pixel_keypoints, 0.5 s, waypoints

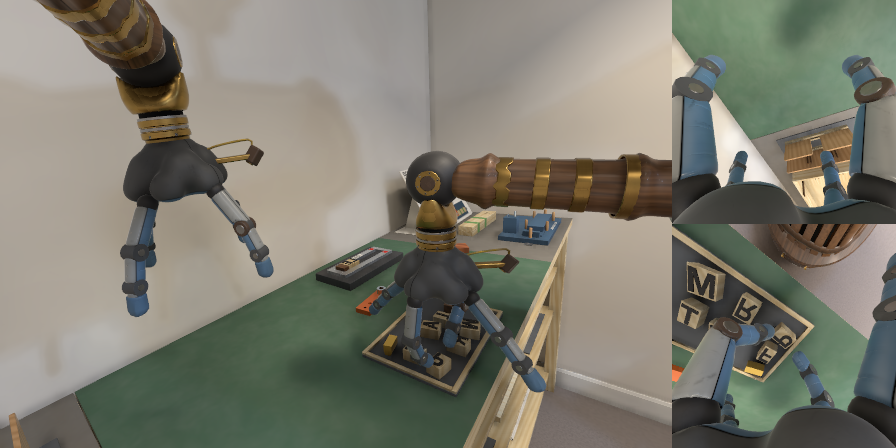R 172 207 533, 10 96 24, -77 23 -60, 45, tips 0 -32 179, 146 0 158, 0 32 178, -146 0 157. L -204 57 480, 11 94 33, 94 2 -34, 195, tips 0 110 179, 110 0 179, 0 -110 179, -110 0 179. Base. Camera 401, -10 -96 -25

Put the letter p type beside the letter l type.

R599596506611678506589706506t500500500i500500501m500499500r500500500 L345439500 B500500500
